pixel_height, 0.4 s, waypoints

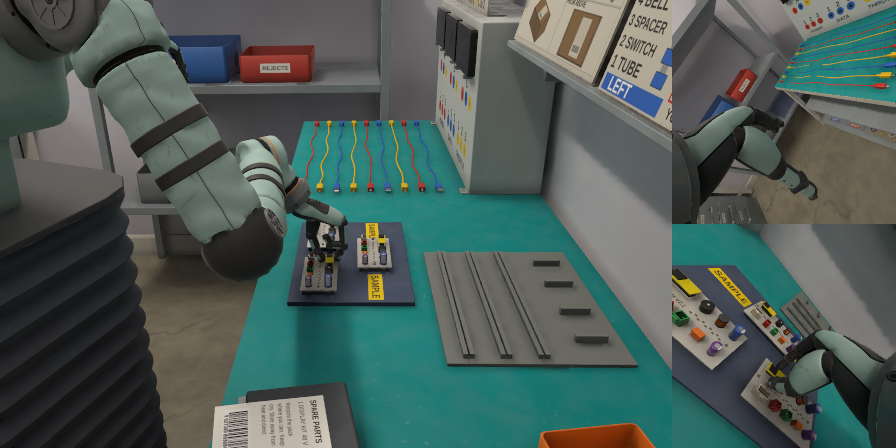R -19 478 907, 3 100 -1, 100 -3 -1, 6, tips 13 27 105, 13 52 106, 5 37 61. L -356 255 1280, 0 100 0, -39 0 -92, 81, tips 13 10 103, 18 -89 104, 3 -89 105. Base. Camera 511, -1 42 91, 100 2 0

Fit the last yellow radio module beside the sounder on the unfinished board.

R328254033500500500506t500496500i500504500m500500501 L170082255
